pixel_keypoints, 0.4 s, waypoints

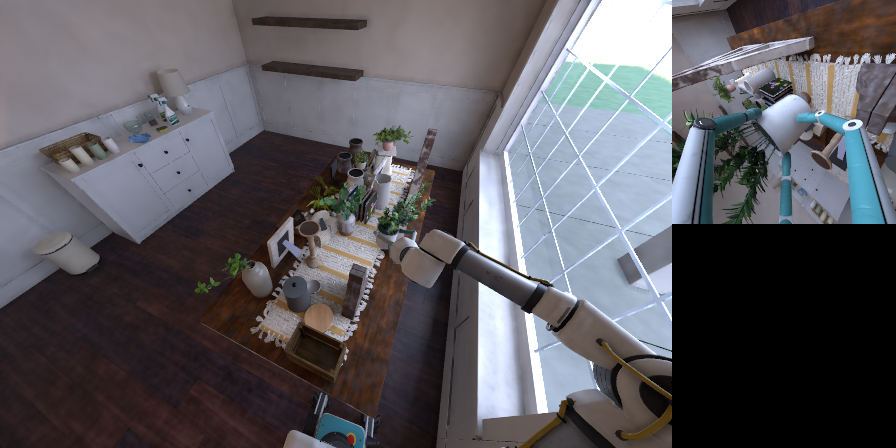R 200 53 831, -4 -19 98, -85 53 7, 72, tips 0 -46 203, 26 15 199, -43 30 203. Base. Camera 1863, -1 -68 -73

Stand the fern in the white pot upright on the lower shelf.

R563534499561511499544527498t500510499i500500500m511485499 B494570492
